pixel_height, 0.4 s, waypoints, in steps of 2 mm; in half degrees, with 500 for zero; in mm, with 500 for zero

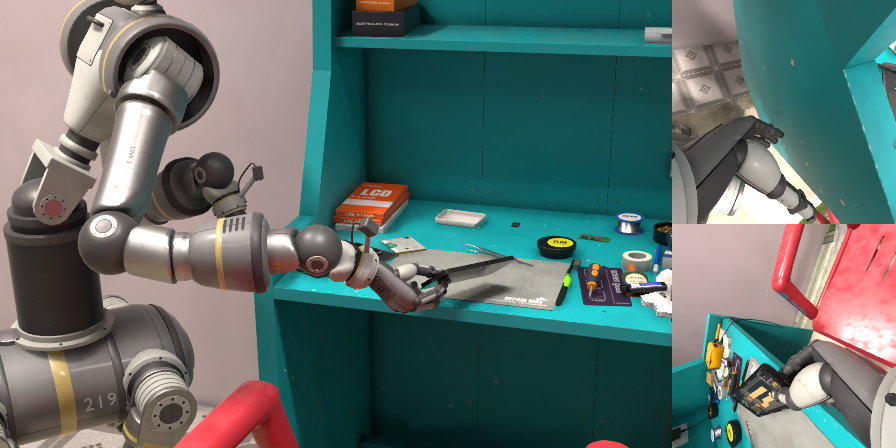R 141 600 1421, 82 1 58, 36 77 -52, 1, tips 12 32 104, 18 46 106, 5 46 104, -8 34 48, -18 34 44. L -157 681 1697, 25 41 -88, -31 -83 -47, 81, tips 13 10 103, 18 -89 104, 3 -89 105, -11 -90 102, -24 -88 86. Camera 1407, -1 34 94, 100 3 0

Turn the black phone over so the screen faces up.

R439268411442498462499t504530484i499483492m499487493r499501499l500501499 L259264363
